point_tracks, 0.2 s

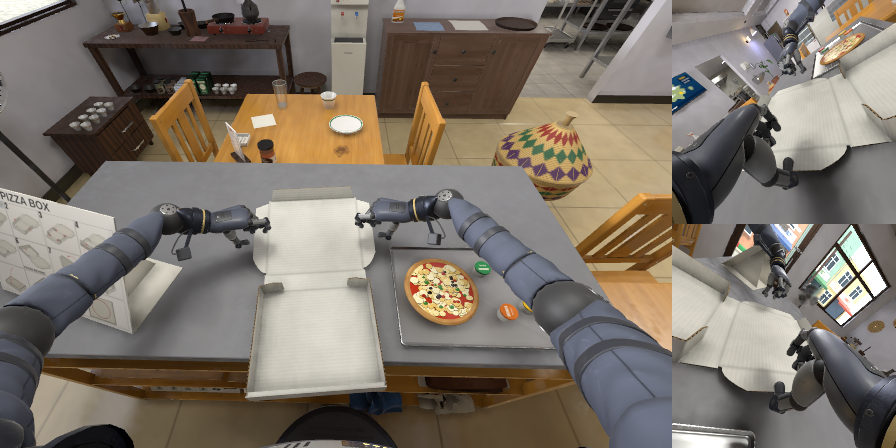R 93 23 769, -39 52 76, -89 -41 -19, 29, tips 16 16 107, 16 77 108, 6 44 74, -10 40 66, -21 39 59. L -215 39 754, 38 47 79, -86 51 11, 29, tips 16 -16 107, 16 -78 108, 6 -44 74, -10 -40 66, -21 -39 60. Base. Camera 679, 0 -64 -77
0: (391.5, 207.0, 0.678)
1: (375.6, 234.5, 0.773)
2: (360.4, 227.5, 0.764)
3: (0.016, 0.016, 0.107)
4: (0.016, 0.077, 0.108)
5: (0.006, 0.044, 0.074)
6: (-0.010, 0.040, 0.066)
7: (-0.021, 0.039, 0.059)
10: (226.9, 215.6, 0.659)
11: (249.9, 241.5, 0.757)
12: (264.6, 232.6, 0.751)
13: (0.016, -0.016, 0.107)
14: (0.016, -0.078, 0.108)
15: (0.006, -0.044, 0.074)
16: (-0.010, -0.040, 0.066)
17: (-0.021, -0.039, 0.060)
base: (0.000, 0.000, 0.000)

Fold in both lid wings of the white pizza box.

0: (389.1, 213.6, 0.699)
1: (373.8, 239.6, 0.794)
2: (359.0, 232.9, 0.785)
10: (229.9, 222.5, 0.681)
11: (251.9, 246.8, 0.779)
12: (266.2, 238.1, 0.773)
